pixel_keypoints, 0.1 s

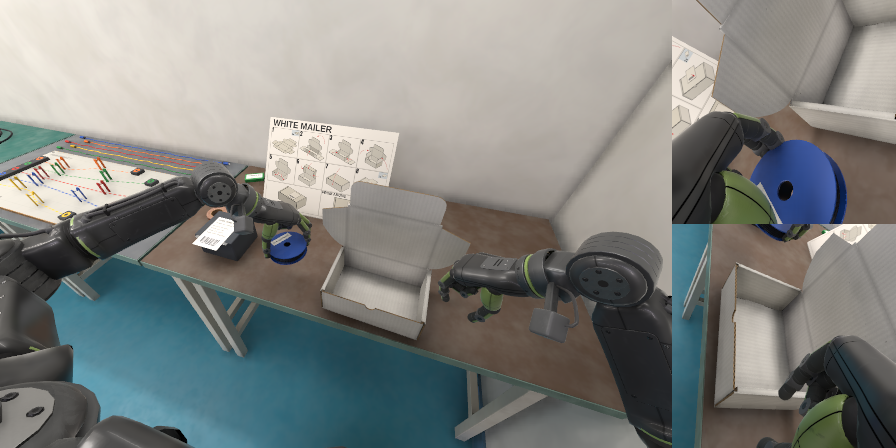R 222 147 467, -1 74 67, -67 -50 55, 22, tips 15 21 124, 15 72 125, 6 43 74, -10 40 66, -22 39 59. L -114 51 611, 0 75 67, -87 33 -36, 76, tips 15 2 125, 24 -90 125, 6 -89 125, -10 -42 56, -22 -42 51. Base. Head 18 42. Camera 1425, 0 -74 -67

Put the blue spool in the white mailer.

R648557501632630504612610497t500500500i501500500m499500500r500499500l500500500 L465486449453557460486538451t501479501i499511500m500511499r500500500l501501500 B500500500
